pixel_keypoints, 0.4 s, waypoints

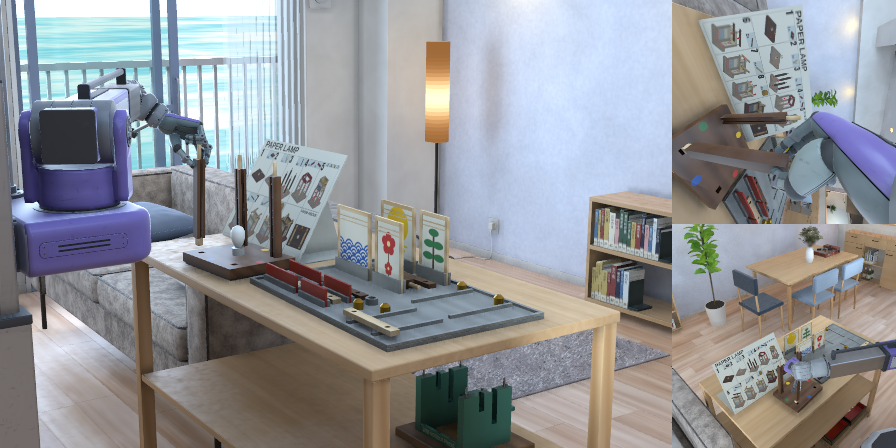R -339 -152 2455, 43 85 -30, 77 -17 62, 19, tips 15 30 122, 24 64 123, 6 63 123, -8 30 69, -17 31 61. Base. Camera 1399, -1 -98 -21

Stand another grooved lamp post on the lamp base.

R343351501358412503366410500t500506499i499498500m500496499r500500500l501500502 B500500500
